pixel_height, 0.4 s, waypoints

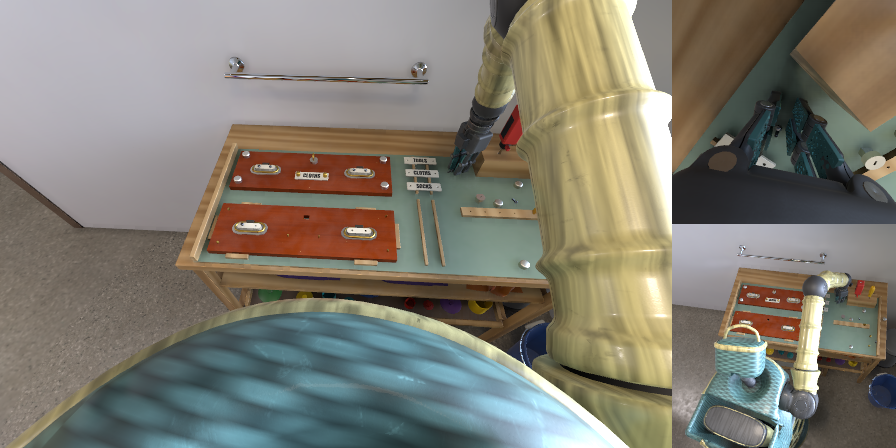R 399 673 694, 0 100 1, 39 1 -92, 18. Base. Camera 700, 0 82 57, 100 0 0

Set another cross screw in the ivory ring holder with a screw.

R458165027500500500482 B500500500
